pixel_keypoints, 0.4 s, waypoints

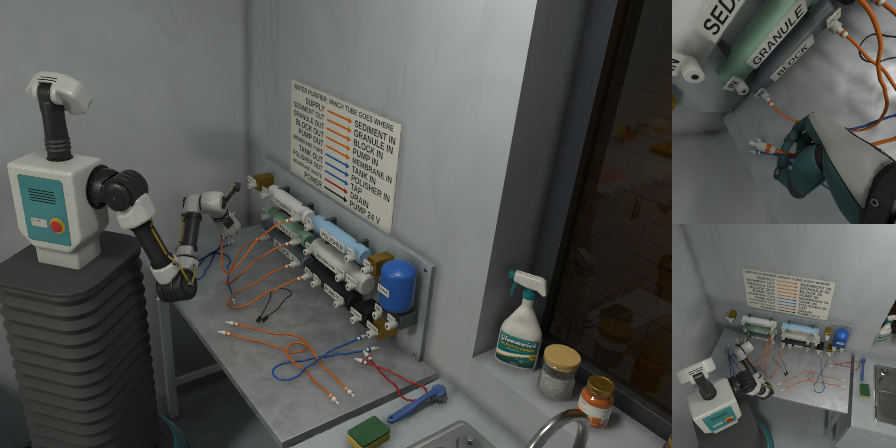R -400 -3 2200, -39 2 92, 66 71 26, 0, tips 18 37 106, 19 53 108, 7 45 62, -10 43 56, -22 42 51. Base. Camera 1970, 5 -90 -44

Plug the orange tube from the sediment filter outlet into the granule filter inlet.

R402497514400493518402500516t501512493i503489493m500499500r500500500l500500500 B500500500
